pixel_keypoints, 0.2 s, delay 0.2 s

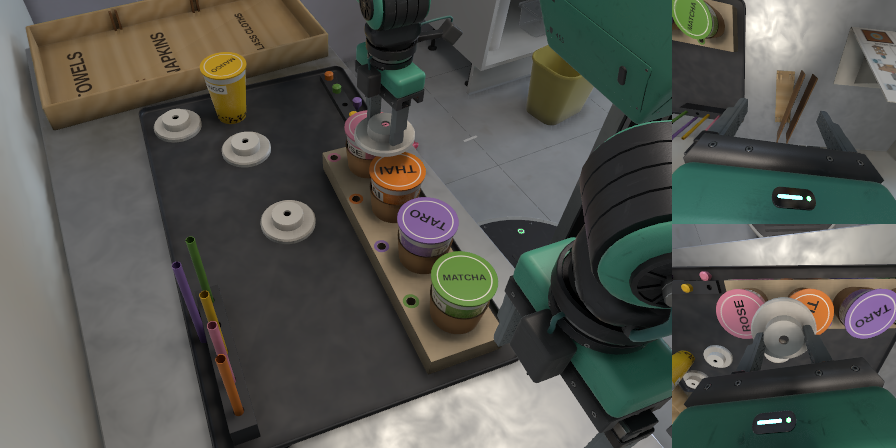R 76 -154 880, 0 65 76, 50 66 -56, 54. L 163 129 439, 1 64 77, 35 72 -61, 99. Camera 1516, -1 -65 -76

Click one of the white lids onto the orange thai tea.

R568294492549371491575410493 L761625500
